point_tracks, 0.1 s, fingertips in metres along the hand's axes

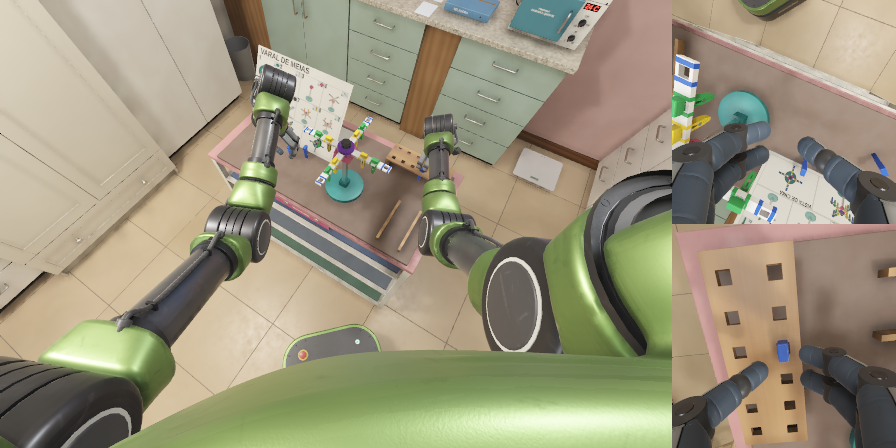R 325 -222 1010, 0 44 90, -55 75 -37, 26, tips 0 -22 145, 12 21 147, -12 21 146. L -152 -220 846, 21 44 87, -94 -16 31, 23, tips 0 20 146, 12 -20 147, -12 -19 146. Base. Camera 934, 0 -44 -90
0: (435.9, 137.8, 0.902)
1: (427.7, 157.2, 1.018)
2: (422.3, 165.7, 1.002)
3 thumb: (0.000, -0.022, 0.145)
4 index: (0.012, 0.021, 0.147)
5 middle: (-0.012, 0.021, 0.146)
10: (267.9, 119.7, 0.742)
11: (278.5, 149.5, 0.853)
12: (291.0, 150.6, 0.839)
13 thumb: (0.000, 0.020, 0.146)
14 index: (0.012, -0.020, 0.147)
15 middle: (-0.012, -0.019, 0.146)
base: (0.000, 0.000, 0.000)

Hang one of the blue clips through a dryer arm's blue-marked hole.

0: (434.1, 142.1, 0.921)
1: (426.4, 160.6, 1.037)
2: (421.2, 169.2, 1.020)
5 middle: (-0.012, 0.020, 0.146)
10: (267.8, 119.7, 0.742)
11: (278.5, 149.5, 0.853)
12: (290.9, 150.6, 0.839)
13 thumb: (0.000, 0.021, 0.146)
14 index: (0.012, -0.019, 0.147)
